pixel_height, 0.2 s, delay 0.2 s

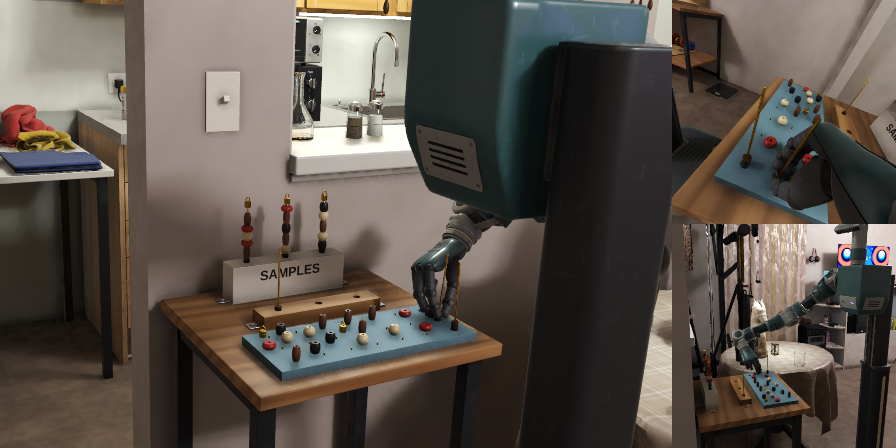R 217 540 1403, 4 93 -35, -87 -14 -47, 8, tips 15 34 125, 24 57 126, 7 58 126, -10 40 66, -21 39 59. Base. Camera 574, 1 26 96, 100 -5 0

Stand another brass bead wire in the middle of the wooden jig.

R438309034500500500492t501508498i499497499m499496498r500500497l500500497 B500500500
